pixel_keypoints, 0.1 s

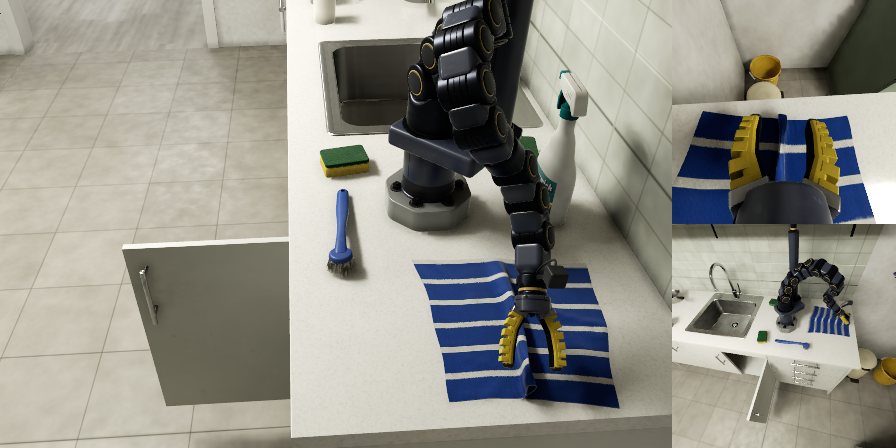R 274 187 908, -8 97 -24, -99 -6 9, 48. Camera 1680, -1 -78 -62

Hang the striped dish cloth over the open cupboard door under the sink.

R690583526712708524667703524
